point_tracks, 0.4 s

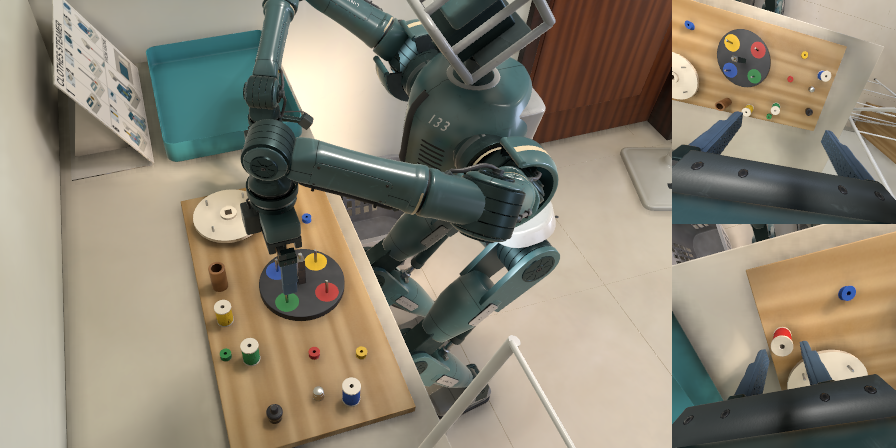R -145 -117 1415, 0 68 73, 31 70 -65, 44. L -85 48 963, 0 68 74, 31 70 -64, 110. Base. Camera 1045, 0 -68 -74
0: (265.1, 126.8, 1.327)
1: (265.9, 160.5, 1.436)
2: (272.9, 179.3, 1.394)
10: (272.5, 198.5, 0.875)
11: (289.5, 288.0, 0.921)
12: (267.8, 224.5, 1.005)
base: (0.000, 0.000, 0.000)

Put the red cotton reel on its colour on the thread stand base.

0: (267.1, 130.8, 1.339)
1: (267.8, 164.0, 1.448)
2: (274.8, 182.7, 1.406)
10: (272.5, 198.5, 0.875)
11: (289.6, 288.0, 0.921)
12: (267.8, 224.4, 1.005)
